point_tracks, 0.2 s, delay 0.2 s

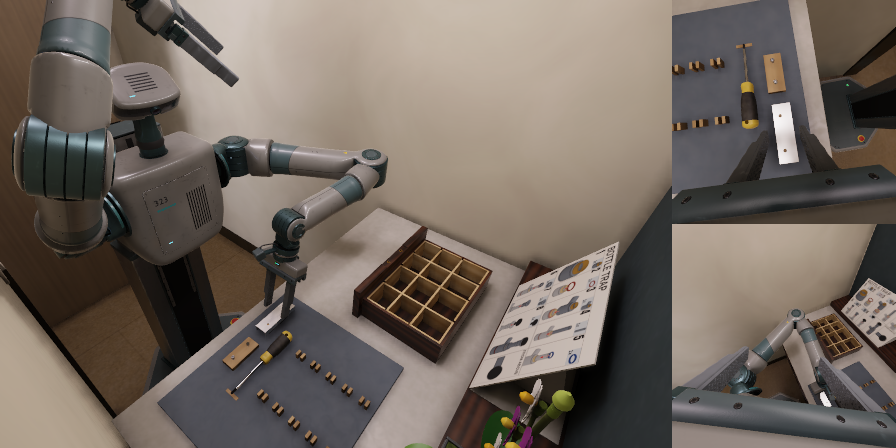R -234 -335 720, 52 32 79, 40 73 -55, 128. L -168 234 981, -20 90 39, -79 -38 47, 56. Base. Camera 849, 3 -80 -60
0: (169.6, 14.9, 0.625)
1: (214.2, 44.8, 0.761)
2: (230.0, 78.7, 0.679)
10: (281.3, 270.1, 0.934)
11: (266.0, 299.6, 0.999)
12: (285.2, 312.9, 0.963)
base: (0.000, 0.000, 0.000)

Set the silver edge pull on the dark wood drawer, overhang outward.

0: (169.7, 14.9, 0.625)
1: (214.3, 44.9, 0.761)
2: (230.1, 78.7, 0.679)
10: (281.8, 277.9, 0.951)
11: (266.8, 306.3, 1.016)
12: (285.7, 319.6, 0.980)
